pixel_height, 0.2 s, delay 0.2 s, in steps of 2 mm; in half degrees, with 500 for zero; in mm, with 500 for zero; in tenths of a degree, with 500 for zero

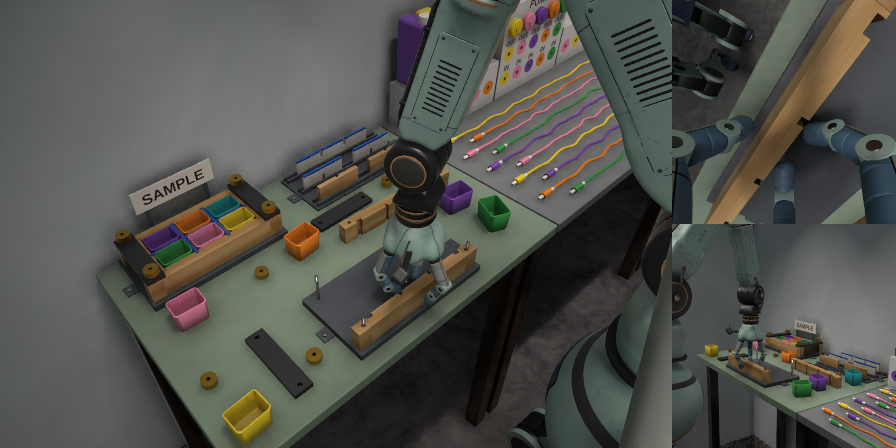R 91 670 589, 1 100 -1, -67 1 75, 43, tips 0 -36 146, 22 14 146, -22 13 146. Base. Camera 1496, -3 67 74, 100 5 0

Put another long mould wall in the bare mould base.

R411282414500500500498t500507501i502500501m497501500
